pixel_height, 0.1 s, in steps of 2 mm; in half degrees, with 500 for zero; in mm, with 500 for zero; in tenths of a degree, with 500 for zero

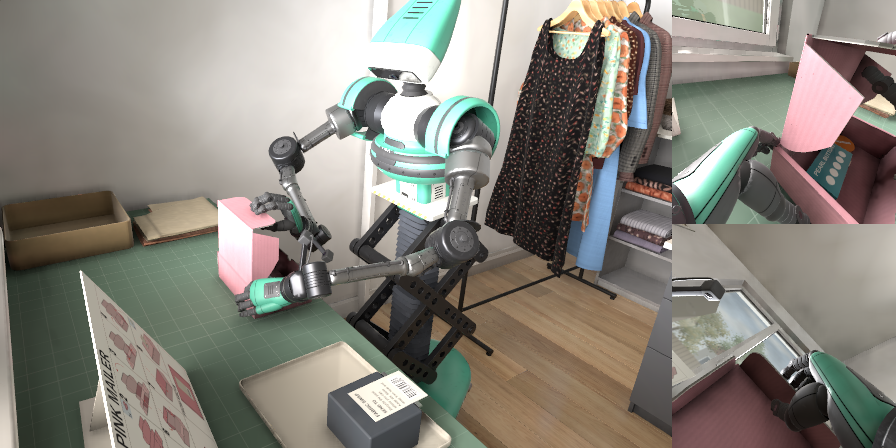R -174 467 1129, -85 -7 -52, 17 -97 -16, 18, tips 18 34 124, 24 68 125, 2 64 125, -13 64 122, -27 60 109. L -142 629 1031, -7 71 70, 100 1 10, 95, tips 15 10 123, 21 -96 127, 4 -104 125, -13 -105 122, -28 -103 103. Base. Camera 1440, 1 39 92, 100 -3 0

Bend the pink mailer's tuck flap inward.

R257217486500500500505t498497501i497502500m502503500r500500499l499505500 L266296405500500500499t500500500i500502500m500500500r500500500l500500500 B500500500
